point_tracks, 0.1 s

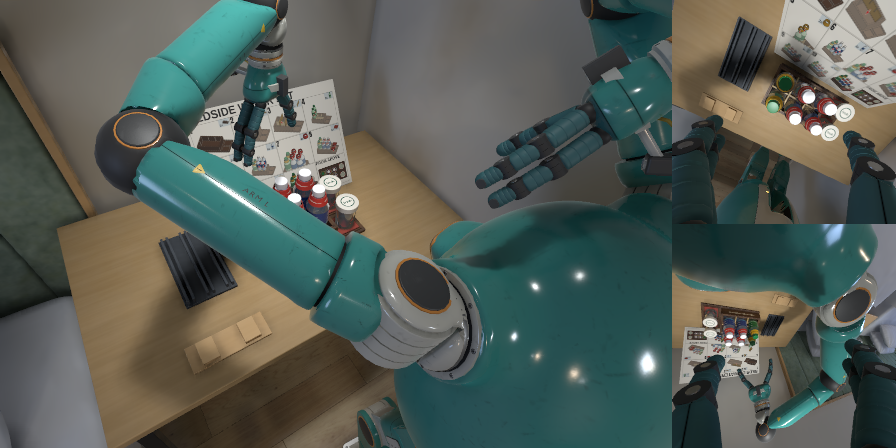R 185 -66 415, -69 41 60, -44 42 -80, 126, tips 0 -75 146, 12 74 147, -12 74 147. L -129 -166 717, -9 67 74, 51 -60 61, 126, tips 0 75 145, 12 -74 147, -12 -74 147. Base. Camera 775, 9 -66 -75
0: (628.2, 96.4, 0.344)
1: (507.6, 146.1, 0.474)
2: (496.6, 185.4, 0.357)
3: (0.000, -0.075, 0.146)
4: (0.012, 0.074, 0.147)
5: (-0.012, 0.074, 0.147)
10: (264.7, 76.0, 0.629)
11: (290.1, 119.4, 0.762)
12: (242.2, 155.0, 0.673)
13: (0.000, 0.075, 0.145)
14: (0.012, -0.074, 0.147)
15: (-0.012, -0.074, 0.147)
base: (0.000, 0.000, 0.000)

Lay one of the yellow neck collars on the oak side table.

0: (628.2, 96.6, 0.344)
1: (507.7, 146.2, 0.474)
2: (496.7, 185.6, 0.357)
10: (262.2, 102.7, 0.657)
11: (282.1, 137.6, 0.793)
12: (247.3, 179.4, 0.699)
